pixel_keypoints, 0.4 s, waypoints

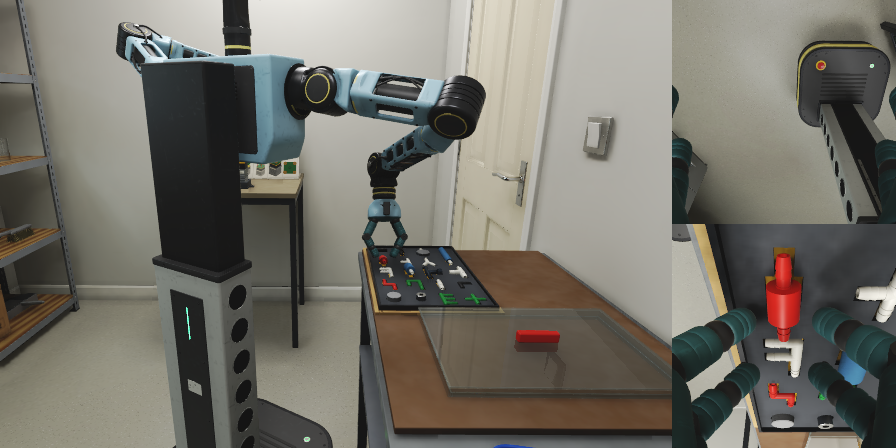R 123 71 1071, 0 100 -6, 100 0 2, 30, tips 19 -23 131, 19 23 131, -19 23 131, -19 -23 131. L -333 -296 1456, -1 96 28, 87 15 -47, 112, tips 19 66 131, 19 -66 131, -19 -66 131, -19 66 131. Base. Camera 430, 1 -96 -29

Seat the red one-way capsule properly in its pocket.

R547477502538547502555547502i500499500m500500500r500500500 L401317500 B500500500
